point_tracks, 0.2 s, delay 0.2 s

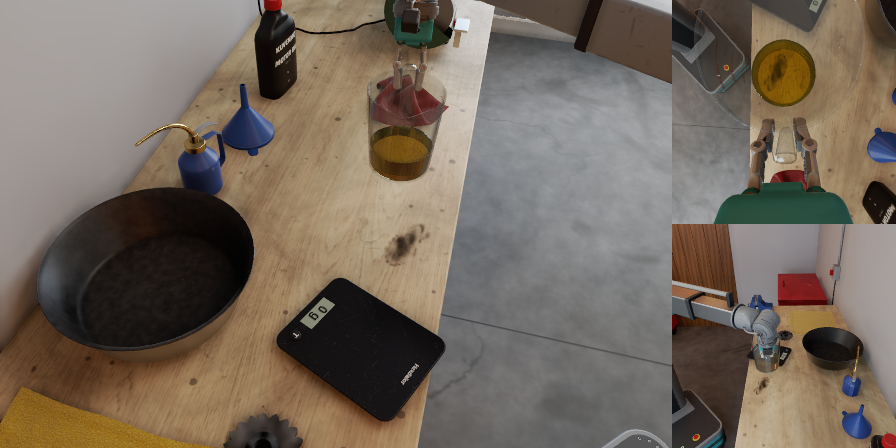R 116 -229 938, -6 92 40, -99 -11 11, 20. Camera 792, 1 -69 -72
0: (415.4, 2.0, 0.890)
1: (419.7, 82.4, 0.936)
2: (394.7, 80.4, 0.940)

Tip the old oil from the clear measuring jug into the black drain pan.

0: (414.1, 1.6, 0.891)
1: (412.0, 81.5, 0.936)
2: (399.6, 80.5, 0.939)
